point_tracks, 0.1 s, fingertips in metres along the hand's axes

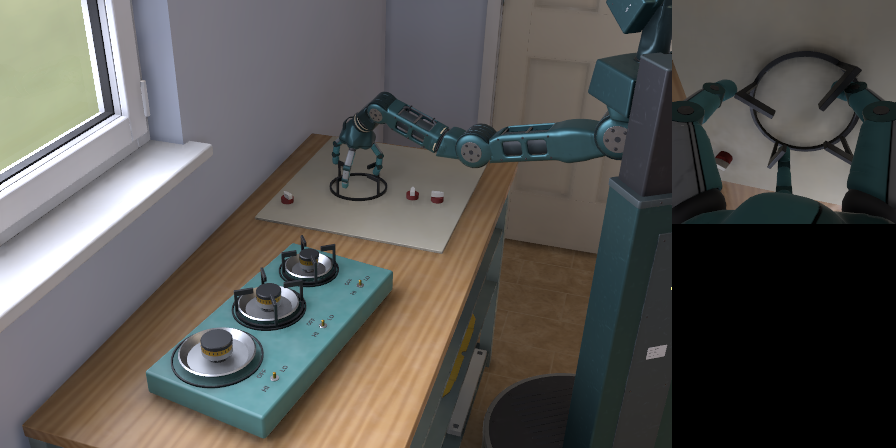R 46 -146 2187, -11 80 59, 67 50 -55, 117, tips 0 -67 153, 58 33 152, -57 33 152. Base. Camera 1004, -1 -87 -49
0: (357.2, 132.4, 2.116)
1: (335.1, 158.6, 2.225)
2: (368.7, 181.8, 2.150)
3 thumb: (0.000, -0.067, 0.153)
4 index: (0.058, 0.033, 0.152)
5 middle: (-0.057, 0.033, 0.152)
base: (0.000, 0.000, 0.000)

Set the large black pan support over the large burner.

0: (357.2, 132.4, 2.116)
1: (336.9, 159.9, 2.221)
2: (366.8, 180.5, 2.154)
3 thumb: (0.000, -0.063, 0.153)
4 index: (0.051, 0.029, 0.152)
5 middle: (-0.050, 0.029, 0.152)
